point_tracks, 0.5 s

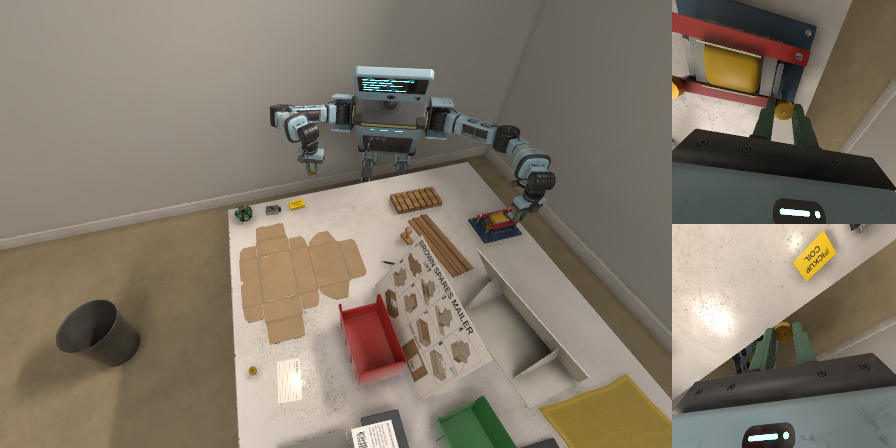R -106 -237 1471, 4 66 75, -98 -11 15, 25. L 776 -25 1355, 3 65 76, 97 -21 15, 24. Base. Camera 1107, -3 -66 -75
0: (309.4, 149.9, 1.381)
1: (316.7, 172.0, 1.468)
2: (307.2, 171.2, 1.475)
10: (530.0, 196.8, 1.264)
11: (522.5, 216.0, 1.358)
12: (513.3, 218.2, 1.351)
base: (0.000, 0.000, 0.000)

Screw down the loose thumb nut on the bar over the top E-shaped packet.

0: (309.4, 149.9, 1.381)
1: (314.0, 171.8, 1.470)
2: (309.8, 171.4, 1.473)
10: (530.2, 196.6, 1.263)
11: (523.9, 215.9, 1.357)
12: (512.1, 218.0, 1.351)
